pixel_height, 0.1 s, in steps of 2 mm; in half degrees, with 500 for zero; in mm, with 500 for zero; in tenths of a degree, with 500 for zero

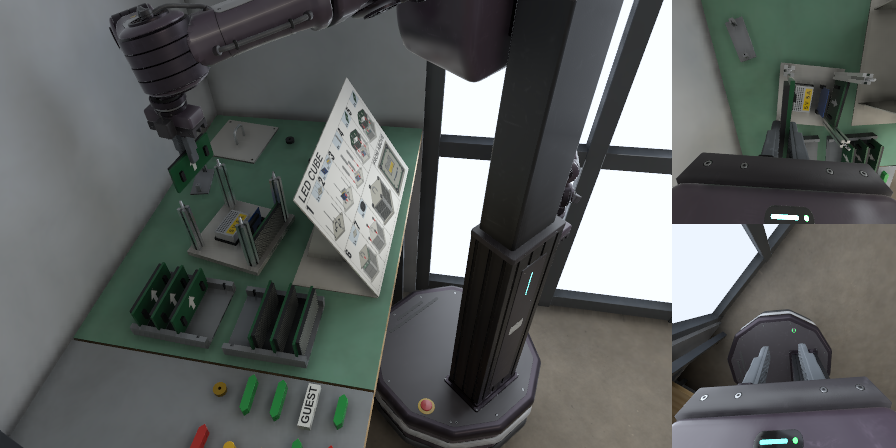R 479 1132 955, 0 100 0, 60 0 -80, 40. L -368 671 873, 0 100 0, 92 0 -39, 11. Base. Camera 1724, -6 72 69, 100 8 0

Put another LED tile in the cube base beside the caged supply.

R539247296500500500500 L191161516500500500489 B500500500
